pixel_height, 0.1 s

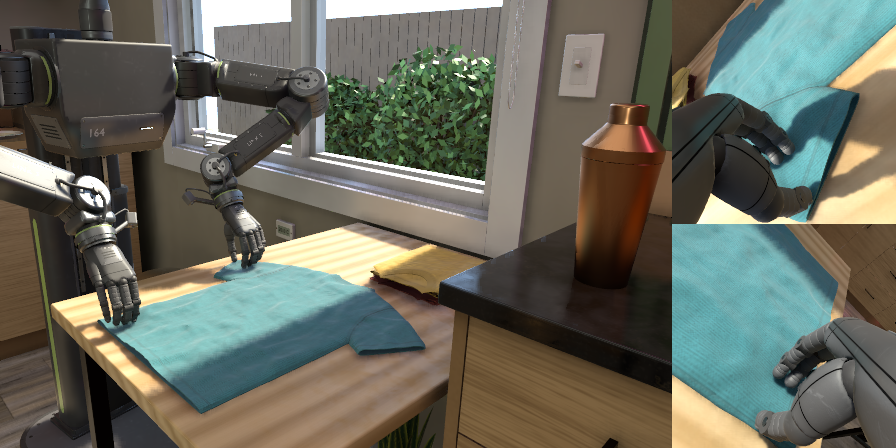R -348 402 815, 1 100 0, 69 0 -72, 30, tips 13 18 104, 18 60 106, 3 61 105, -10 61 102, -23 63 92. L -200 404 1078, 0 100 0, -70 0 72, 29, tips 13 -18 104, 18 -61 105, 3 -60 105, -10 -61 102, -23 -63 92. Base. Camera 421, 1 28 96, 100 -2 0

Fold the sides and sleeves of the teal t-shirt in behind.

R124313016500500500501t500500500i500501500m500500500r500500500l500500500 L239260014t500500500i500499500m500500500r500500500l500500500
